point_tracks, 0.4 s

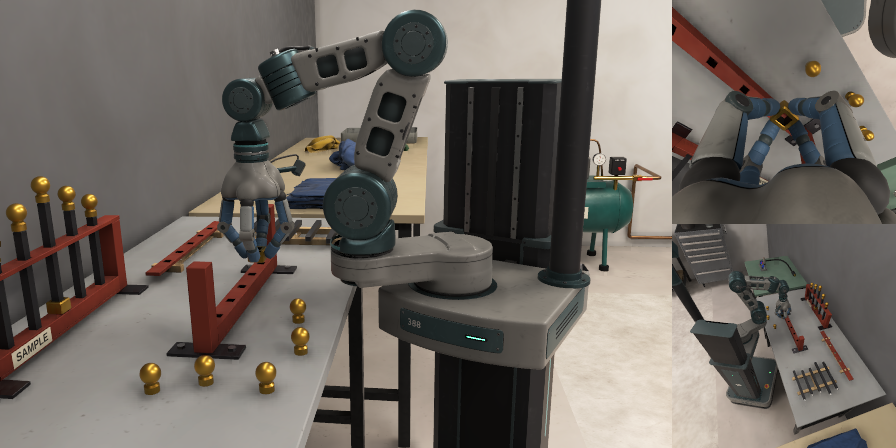R -140 44 1094, 3 97 25, -13 25 -96, 24, tips 0 -21 156, 21 0 157, 0 22 157, -21 0 157. Base. Camera 452, -3 -97 -26
0: (252.1, 181.4, 1.064)
1: (259.2, 244.5, 1.115)
2: (253.0, 251.6, 1.073)
3: (0.000, -0.021, 0.156)
4: (0.021, 0.000, 0.157)
5: (0.000, 0.022, 0.157)
6: (-0.021, 0.000, 0.157)
base: (0.000, 0.000, 0.000)

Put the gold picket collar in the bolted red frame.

0: (238.7, 199.6, 1.136)
1: (244.8, 259.1, 1.180)
2: (240.4, 264.0, 1.153)
3: (0.000, -0.002, 0.146)
4: (-0.006, 0.000, 0.141)
5: (0.000, -0.007, 0.140)
6: (0.007, 0.000, 0.140)
